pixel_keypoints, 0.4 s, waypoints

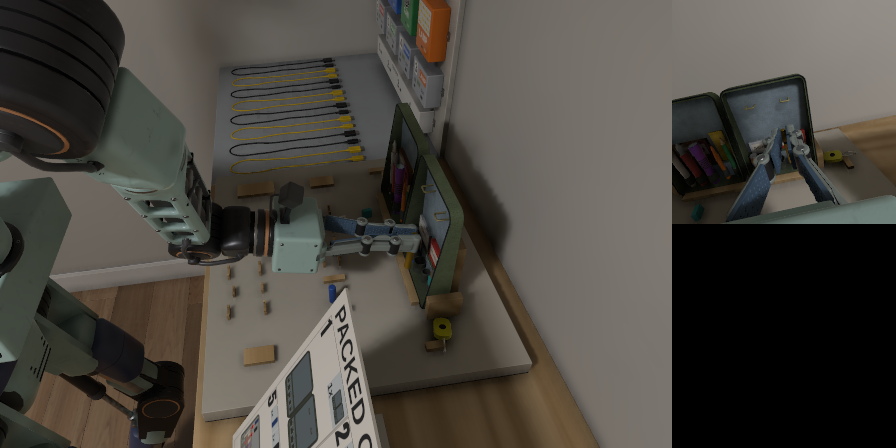R 94 20 686, 98 4 19, 13 62 -77, 9. Base. Camera 618, -4 -73 -68

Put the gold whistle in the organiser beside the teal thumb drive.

R484515547567513498568532505 B500500500
